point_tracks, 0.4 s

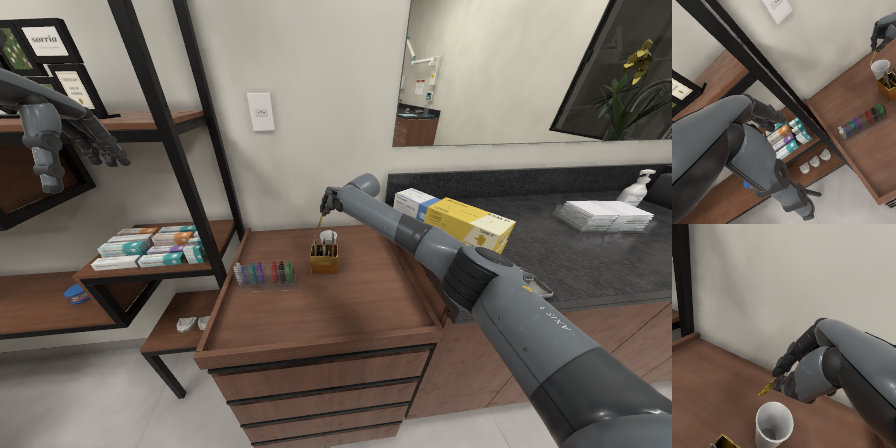R -40 -46 797, -43 67 60, -18 -72 67, 0, tips 16 40 124, 24 52 125, 6 45 63, -14 43 57. L -382 -85 345, 0 85 52, 11 52 -85, 96, tips 17 13 122, 29 -106 123, 6 -107 125, -18 -107 121. Camera 1360, 0 -85 -53
0: (338.5, 184.0, 0.725)
1: (324.0, 212.1, 0.790)
2: (323.2, 208.3, 0.804)
3: (0.016, 0.040, 0.124)
4: (0.024, 0.052, 0.125)
5: (0.006, 0.045, 0.063)
6: (-0.014, 0.043, 0.057)
10: (32.1, 74.8, 0.282)
11: (51.4, 181.9, 0.296)
12: (114.5, 157.7, 0.394)
13: (0.017, 0.013, 0.122)
14: (0.029, -0.106, 0.123)
15: (0.006, -0.107, 0.125)
16: (-0.018, -0.107, 0.121)

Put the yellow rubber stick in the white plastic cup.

0: (349.7, 184.6, 0.736)
1: (333.5, 211.9, 0.800)
2: (332.1, 208.0, 0.813)
3: (0.020, 0.050, 0.120)
4: (0.023, 0.043, 0.121)
6: (-0.013, 0.043, 0.057)
10: (31.6, 74.8, 0.282)
11: (50.9, 181.9, 0.296)
12: (114.1, 157.8, 0.394)
